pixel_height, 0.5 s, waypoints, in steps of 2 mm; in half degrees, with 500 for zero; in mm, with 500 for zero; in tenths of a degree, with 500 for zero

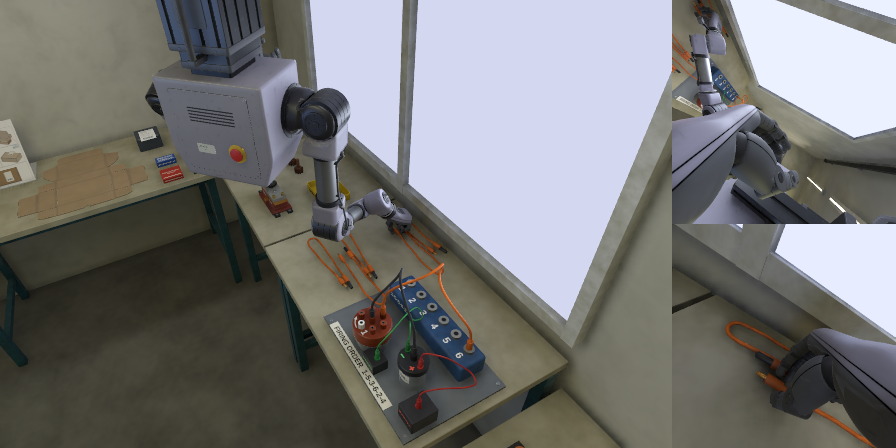R 166 1139 1320, -5 100 8, 91 1 41, 22, tips 15 29 124, 22 65 125, 5 65 125, -11 40 66, -27 38 60. L -218 431 1317, 38 -63 -68, -71 -67 22, 30, tips 15 -25 124, 22 -69 125, 5 -69 125, -11 -40 66, -27 -37 59. Base. Camera 1983, -4 64 77, 100 6 0

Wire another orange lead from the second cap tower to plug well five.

R393232418500500500501t500500500i500500500m500500500r500500500l500500500 Lt500500500i500500500m500500500r500500500l500500500 B500500500
